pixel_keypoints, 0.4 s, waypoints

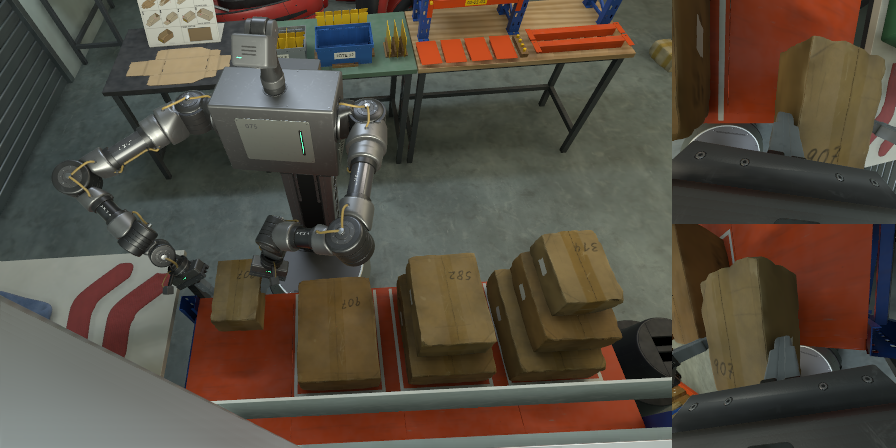R -403 218 1289, 55 64 54, -83 43 35, 0. L -231 207 1281, -27 75 61, -96 -21 -18, 0. Base. Camera 1318, -6 -54 -84

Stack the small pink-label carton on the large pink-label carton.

R363556441395588443391592443 L452544441441584443447586444 B500500500
